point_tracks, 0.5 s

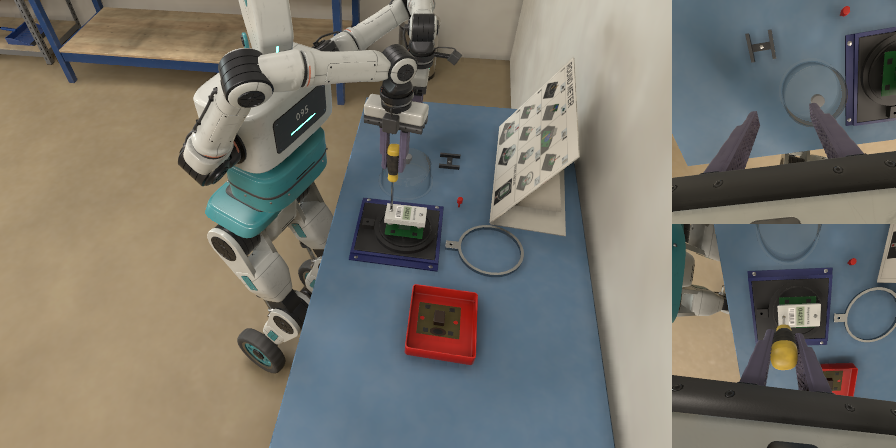R 134 -140 1211, 5 67 74, 92 25 -29, 29. L 218 -290 1419, 5 67 74, -20 74 -64, 73. Base. Camera 1057, -5 -66 -75
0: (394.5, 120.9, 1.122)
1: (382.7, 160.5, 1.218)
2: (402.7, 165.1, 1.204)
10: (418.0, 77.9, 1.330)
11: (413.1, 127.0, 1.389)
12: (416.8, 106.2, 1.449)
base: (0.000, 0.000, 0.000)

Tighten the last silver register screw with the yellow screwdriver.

0: (393.6, 120.7, 1.120)
1: (388.8, 164.6, 1.205)
2: (394.9, 160.6, 1.213)
